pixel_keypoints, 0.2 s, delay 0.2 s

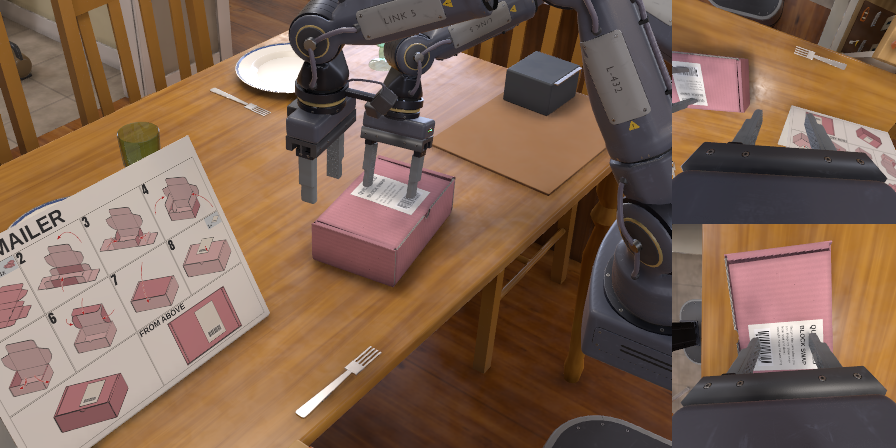R 90 -66 1514, -12 93 34, -88 -26 41, 70. L -19 -59 1243, -1 81 59, -47 51 -72, 61. Base. Camera 941, 0 -80 -59

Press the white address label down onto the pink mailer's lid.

R562345504577458505529438505 L486319500 B500500500
